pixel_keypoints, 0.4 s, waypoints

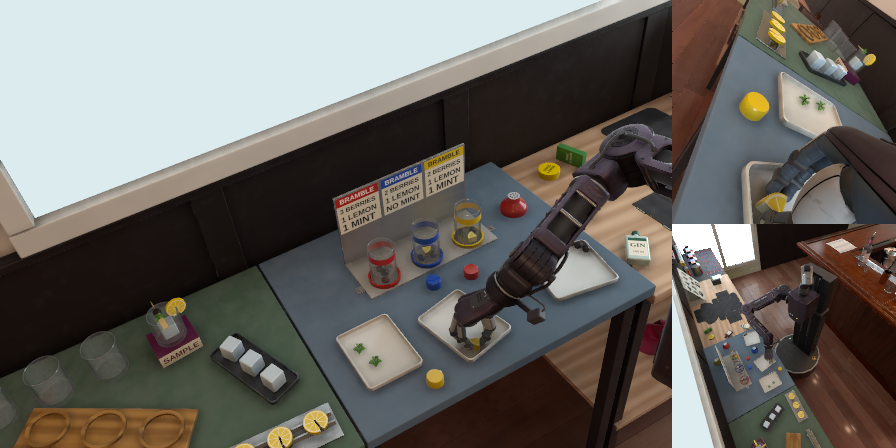R 251 213 1169, 14 75 64, -99 10 10, 12, tips 13 25 105, 20 47 106, 6 52 105, -8 34 54, -18 33 48. Base. Camera 966, -14 -75 -64

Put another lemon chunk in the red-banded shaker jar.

R635599493642666494630668493t501505499i499497499m500497499r500501498l500500499 B500500500
